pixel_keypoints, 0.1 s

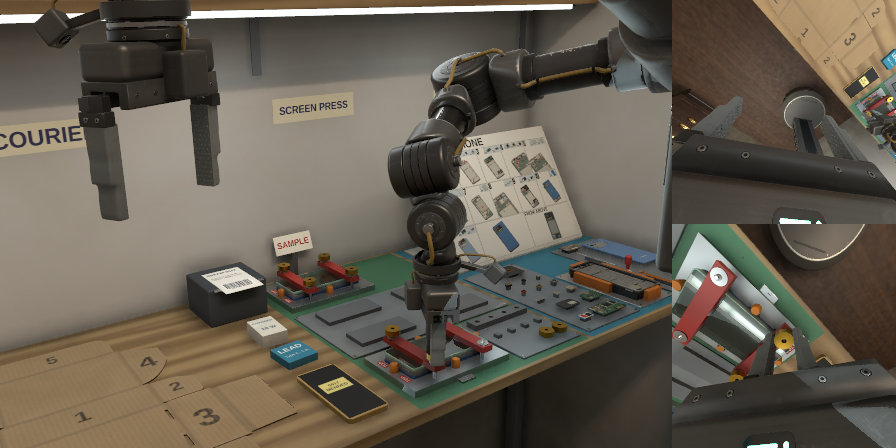R 150 194 1017, 3 96 29, 4 29 -96, 25. L -147 -32 575, 3 96 29, 44 -27 85, 110. Base. Camera 1391, -3 -96 -29

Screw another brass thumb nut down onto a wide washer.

R599580500596681498599699503 L314228500 B500500500
